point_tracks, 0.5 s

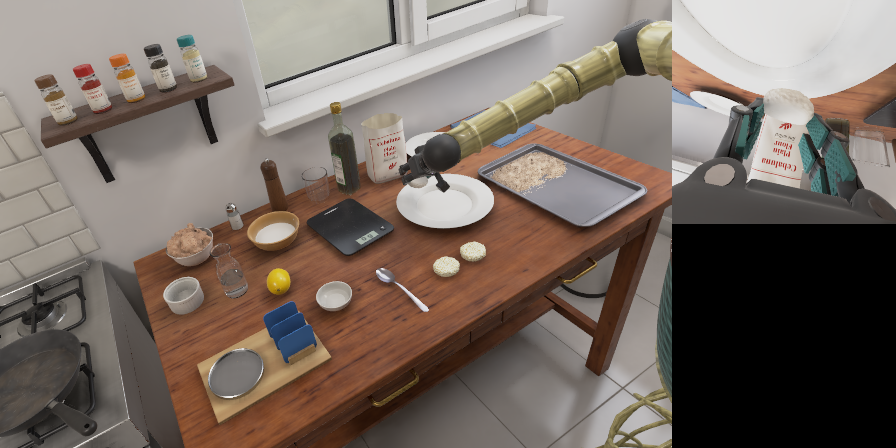R 226 -147 1266, -9 8 99, -96 27 -11, 54. Base. Camera 1632, -16 -79 -60
0: (426.6, 162.5, 1.147)
1: (426.2, 168.4, 1.270)
2: (401.8, 175.1, 1.262)
base: (0.000, 0.000, 0.000)

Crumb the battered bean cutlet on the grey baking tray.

0: (473.5, 150.7, 1.157)
1: (473.7, 157.5, 1.277)
2: (448.4, 162.4, 1.277)
